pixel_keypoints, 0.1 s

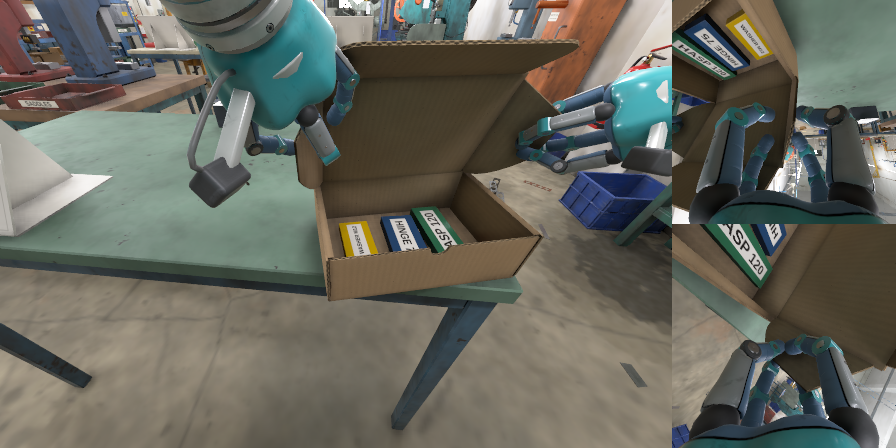R 246 -101 319, -51 3 86, 5 -100 7, 0, tips 0 -8 122, 10 0 119, 0 6 123, -6 0 123. L -25 -92 247, 18 14 97, -83 55 7, 37, tips 0 25 122, 22 0 122, 0 -26 122, -22 0 123. Base. Head 0 40. Camera 268, 0 -77 -64

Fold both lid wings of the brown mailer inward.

R849319500689394500689371500t499524481i477499483m498467468r536500465 L427245493464387500484367512t500486495i483500492m500522492r516500492 B500500500
